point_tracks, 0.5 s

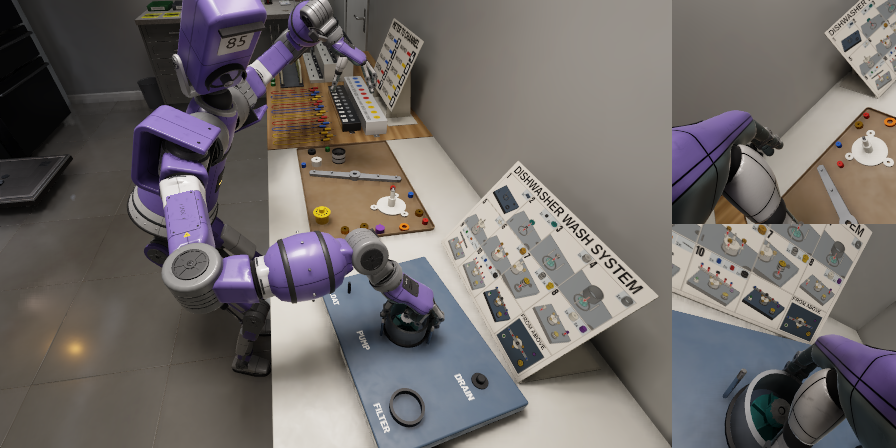R 156 200 751, -1 75 66, 98 15 -16, 84, tips 15 -5 125, 23 95 127, 6 93 126, -10 43 55. L 50 -413 1060, 1 75 66, -100 -6 7, 96, tips 15 12 123, 21 -106 124, 4 -106 125, -13 -107 122. Base. Camera 730, -1 -75 -66
0: (416.6, 280.4, 0.671)
1: (383.4, 311.4, 0.759)
2: (432.3, 320.7, 0.742)
3: (0.015, -0.005, 0.125)
4: (0.023, 0.095, 0.127)
5: (0.006, 0.093, 0.126)
6: (-0.010, 0.043, 0.055)
10: (352.6, 44.4, 0.980)
11: (332.5, 86.8, 1.064)
12: (370.6, 87.9, 1.056)
13: (0.015, 0.012, 0.123)
14: (0.021, -0.106, 0.124)
15: (0.004, -0.106, 0.125)
16: (-0.013, -0.107, 0.122)
base: (0.000, 0.000, 0.000)

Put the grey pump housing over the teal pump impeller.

0: (414.6, 281.1, 0.673)
1: (385.9, 312.7, 0.761)
2: (427.5, 320.3, 0.746)
3: (0.015, -0.002, 0.125)
5: (0.006, 0.092, 0.126)
6: (-0.010, 0.043, 0.056)
10: (352.6, 44.4, 0.980)
11: (332.5, 86.8, 1.064)
12: (370.7, 87.9, 1.056)
